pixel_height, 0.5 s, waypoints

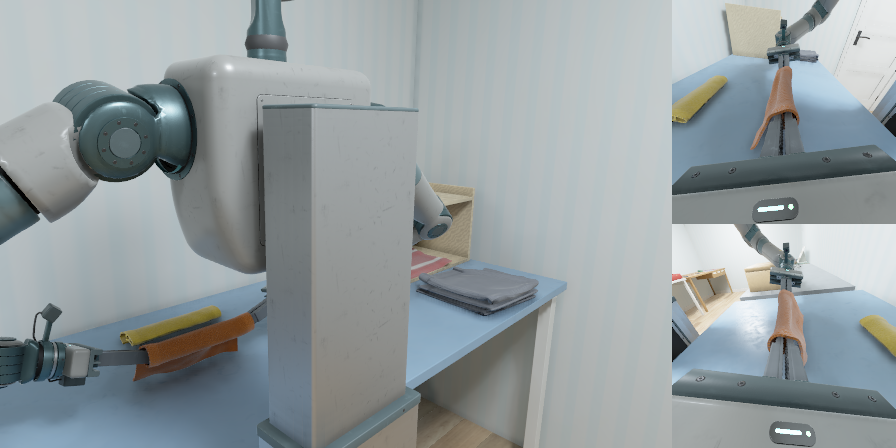R -215 474 1029, -64 30 -71, -67 24 70, 5. L -372 473 872, 69 30 65, 72 -24 -65, 5. Base. Camera 563, 0 22 98, 100 -1 0

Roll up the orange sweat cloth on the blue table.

R235327070499500498499 L143358072498500500499 B500500500
